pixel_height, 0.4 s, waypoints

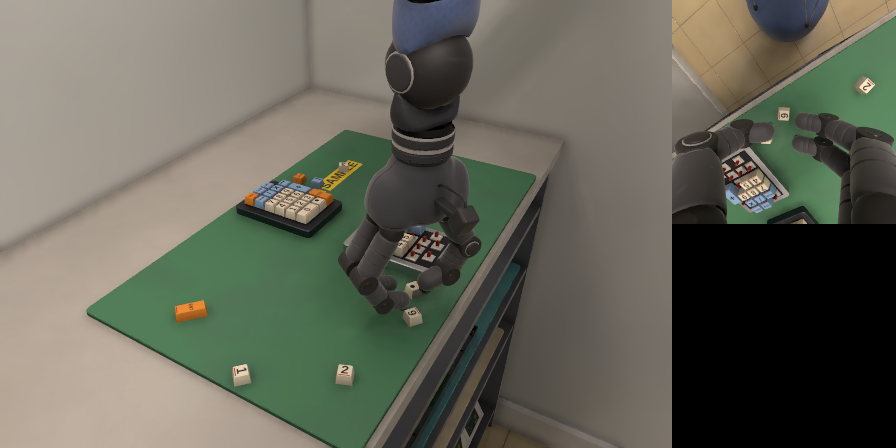R 81 417 487, 0 100 0, -92 0 -39, 21, tips 0 -22 158, 15 21 160, -15 21 160. Base. Camera 458, -1 55 83, 100 1 0

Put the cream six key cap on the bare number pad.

R408308017500500500496t500502500i500499500m500499499 B500500500
